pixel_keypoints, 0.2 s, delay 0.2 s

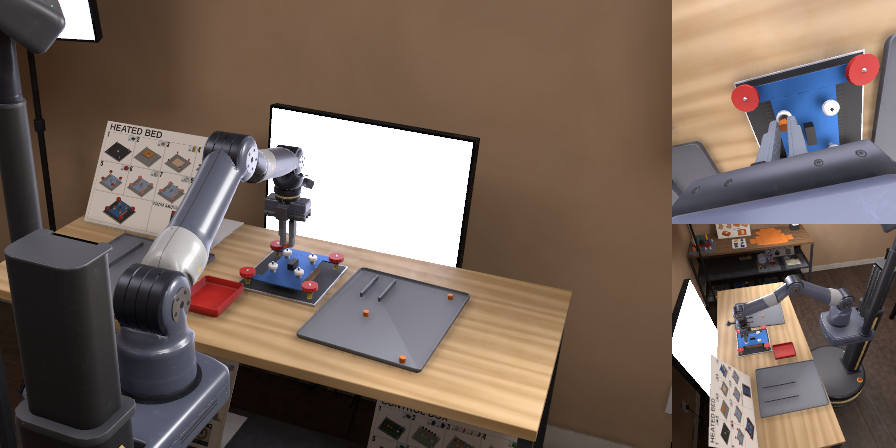R -126 45 2044, -3 91 41, 94 16 -29, 13. Base. Camera 976, 3 -91 -42

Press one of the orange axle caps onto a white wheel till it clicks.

R451466502447528501455530503 B500500500
